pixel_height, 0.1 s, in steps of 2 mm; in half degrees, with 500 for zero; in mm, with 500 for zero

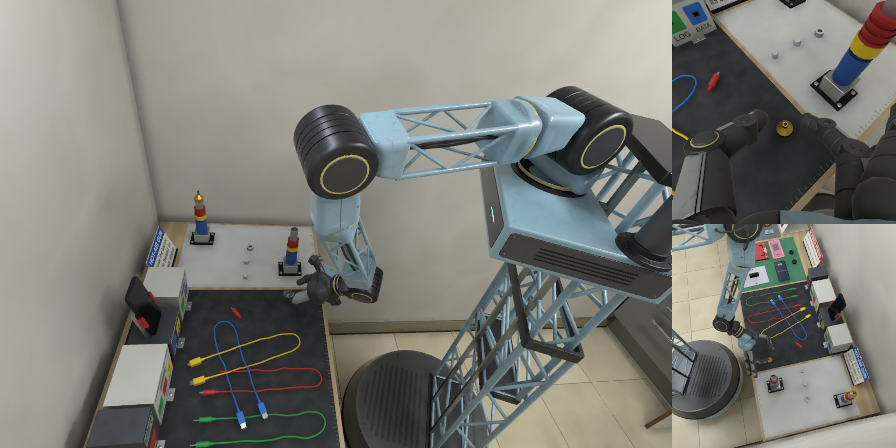R 17 894 758, -63 66 42, 56 1 83, 39, tips 0 -32 176, 30 125 157, 0 30 178, -30 125 157. Camera 1752, 10 63 77, 99 -16 0

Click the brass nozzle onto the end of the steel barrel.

R295288424500500500495t500503500i500499500m500497500r500500500
